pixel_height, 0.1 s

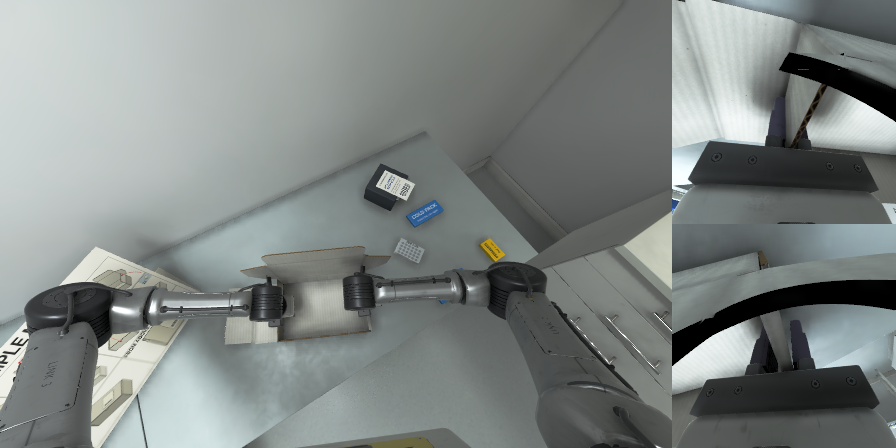R 85 756 90, 19 98 3, 98 -19 10, 19. L -161 768 64, 0 100 1, 100 0 10, 3. Base. Head -6 66. Camera 790, 0 91 41, 100 0 0

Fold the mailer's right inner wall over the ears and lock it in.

R365300017500500494496 L281309017499500500497 B500500500 E501500
